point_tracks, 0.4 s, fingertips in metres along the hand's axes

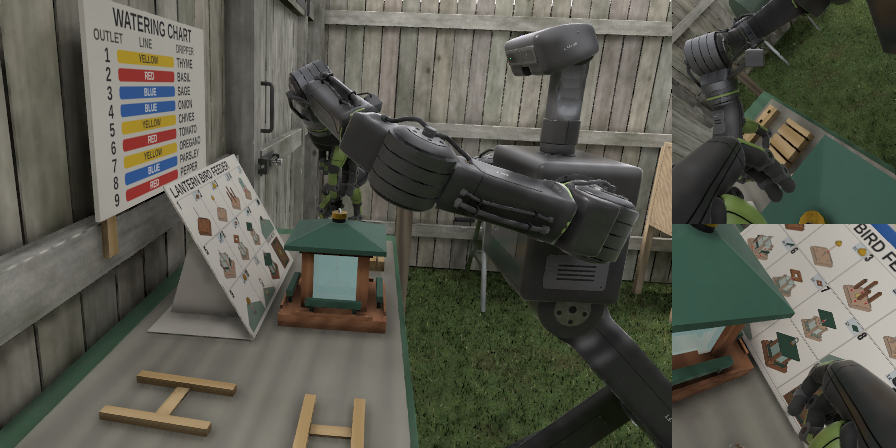R 9 4 1218, -7 97 23, -89 5 -46, 24, tips 16 20 107, 16 75 108, 6 43 74, -10 41 66, -21 39 60. L 8 -62 997, -4 97 26, -39 22 -89, 42, tips 16 -18 125, 24 -75 126, 7 -75 126, -10 -41 66, -21 -39 60. Base. Camera 1271, 4 -96 -26
0: (342.4, 173.8, 1.190)
1: (346.9, 224.3, 1.228)
2: (330.2, 225.2, 1.208)
3 thumb: (0.016, 0.020, 0.107)
4 index: (0.016, 0.075, 0.108)
5 middle: (0.006, 0.043, 0.074)
6 ring: (-0.010, 0.041, 0.066)
7 little: (-0.021, 0.039, 0.060)
10: (341.9, 127.1, 0.966)
11: (332.8, 193.3, 0.969)
12: (345.2, 187.9, 1.024)
13 thumb: (0.016, -0.018, 0.125)
14 index: (0.024, -0.075, 0.126)
15 middle: (0.007, -0.075, 0.126)
16 ring: (-0.010, -0.041, 0.066)
17 little: (-0.021, -0.039, 0.060)
base: (0.000, 0.000, 0.000)

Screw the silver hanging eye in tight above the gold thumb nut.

0: (341.3, 172.8, 1.186)
1: (347.1, 222.9, 1.227)
2: (330.1, 224.2, 1.208)
7 little: (-0.021, 0.040, 0.060)
10: (342.0, 126.9, 0.966)
11: (333.0, 193.2, 0.969)
12: (345.4, 187.8, 1.024)
14 index: (0.023, -0.076, 0.126)
16 ring: (-0.010, -0.041, 0.065)
